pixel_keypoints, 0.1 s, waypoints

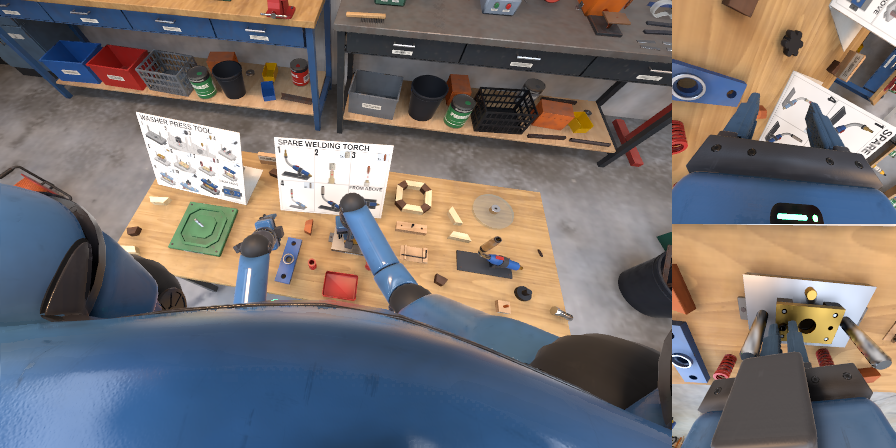R 47 42 933, 0 44 90, 100 -9 5, 14. L -213 9 869, -2 -24 97, -19 -95 -24, 65. Base. Camera 923, 0 -44 -90

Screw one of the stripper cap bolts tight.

R514493501510519496516510506 L430517500435485499441519500 B500500500
